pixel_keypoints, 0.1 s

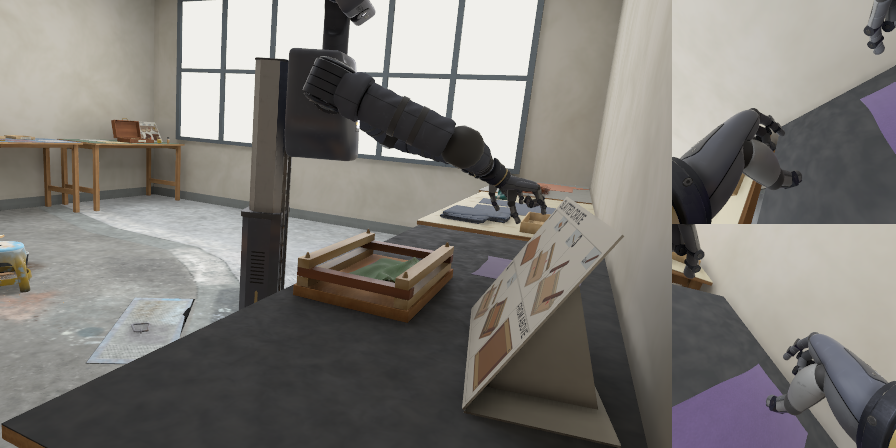R 564 -27 1427, 32 93 16, 94 -33 0, 42, tips 15 7 124, 15 86 125, 6 44 74, -10 41 66, -22 40 59. L 577 -68 1642, 32 93 16, -93 28 23, 42, tips 15 -8 125, 15 -85 126, 6 -44 74, -10 -40 66, -22 -39 60. Base. Camera 1160, 8 -98 -19

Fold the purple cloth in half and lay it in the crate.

R681426498683490498701480498t500500500i500500500m500500500r500500500l500500500 L662417498661473498681465498t500500500i500500500m500500500r500500500l500499499 B500500500
